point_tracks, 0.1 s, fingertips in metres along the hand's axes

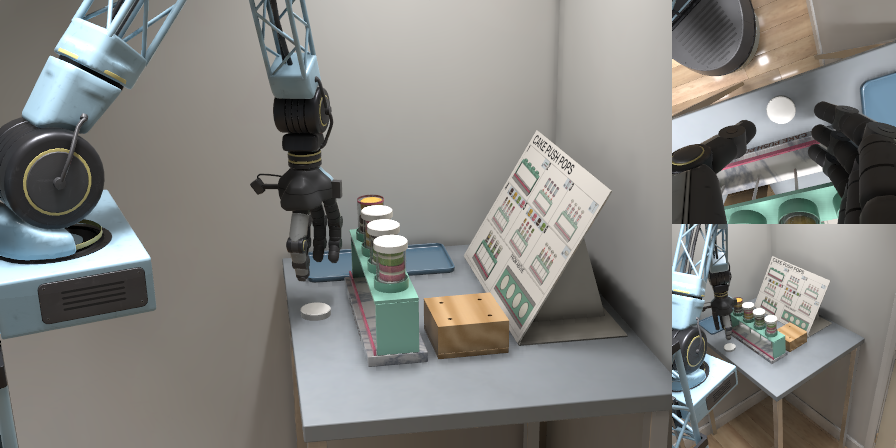R -47 64 1809, 4 95 32, 28 -32 90, 68, tips 0 -47 176, 30 44 178, 0 45 178, -30 44 178. Base. Camera 761, -4 -94 -33
0: (305.9, 195.2, 1.770)
1: (302.0, 266.6, 1.769)
2: (316.6, 249.6, 1.849)
3 thumb: (0.000, -0.047, 0.176)
4 index: (0.030, 0.044, 0.178)
5 middle: (0.000, 0.045, 0.178)
6 ring: (-0.030, 0.044, 0.178)
base: (0.000, 0.000, 0.000)

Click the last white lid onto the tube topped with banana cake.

0: (309.1, 219.6, 1.776)
1: (306.0, 290.9, 1.774)
2: (318.9, 272.6, 1.855)
